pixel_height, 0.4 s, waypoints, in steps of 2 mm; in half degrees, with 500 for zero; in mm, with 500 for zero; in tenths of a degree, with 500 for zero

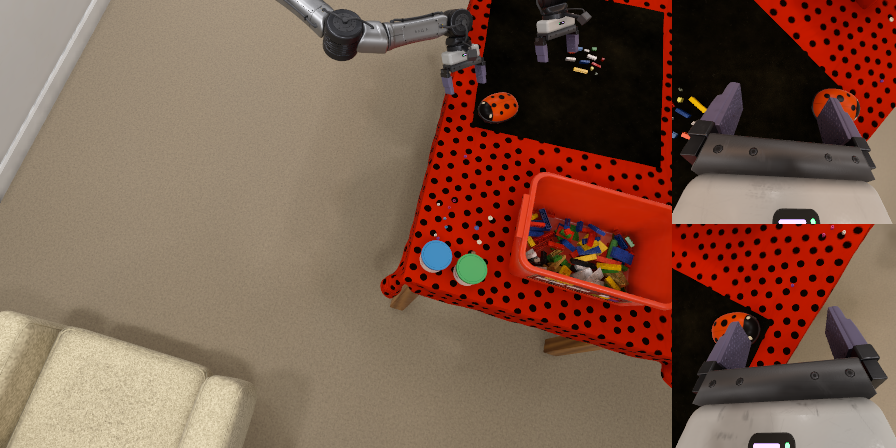R 423 1255 853, 29 66 -70, -93 0 -38, 94. L 715 1256 971, 28 66 -70, -93 -1 -37, 94. Base. Camera 2187, 3 95 32, 100 -4 0

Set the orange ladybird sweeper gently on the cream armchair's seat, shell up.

R458105415499500499500 L543075415499500500500 B500500500
